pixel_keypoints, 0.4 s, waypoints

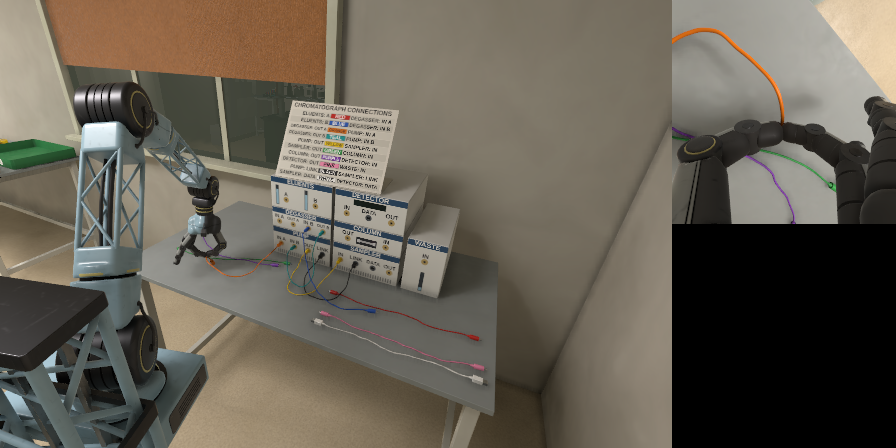R -497 121 1273, -12 92 38, -96 -1 -27, 0, tips 0 -12 158, 30 98 175, 0 5 162, -30 94 176. Base. Camera 774, 4 -89 -45

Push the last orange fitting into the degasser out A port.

R369508494374550498368550498t500508496i500497501m500485490r500500500 B500500500
